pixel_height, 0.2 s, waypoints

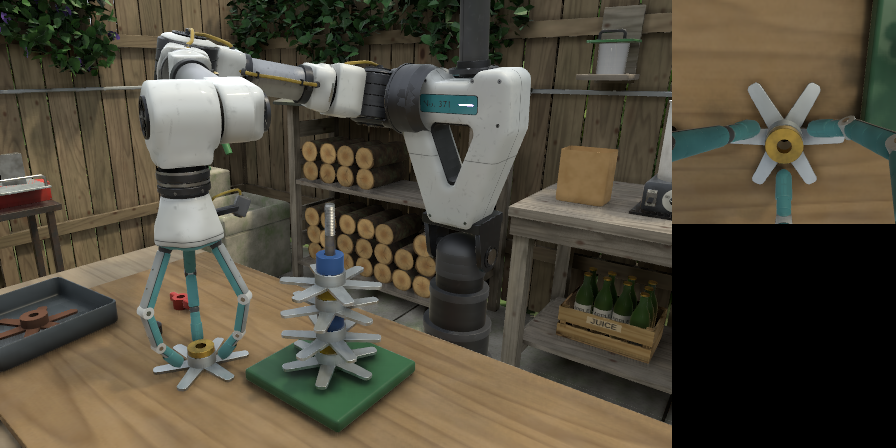R -176 339 570, 0 100 0, 33 0 -94, 50, tips 0 -32 200, 27 15 200, -27 16 200. Base. Camera 376, 0 29 96, 100 1 0

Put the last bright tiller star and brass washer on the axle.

R200353027500500500499t500500500i500500500m501500500
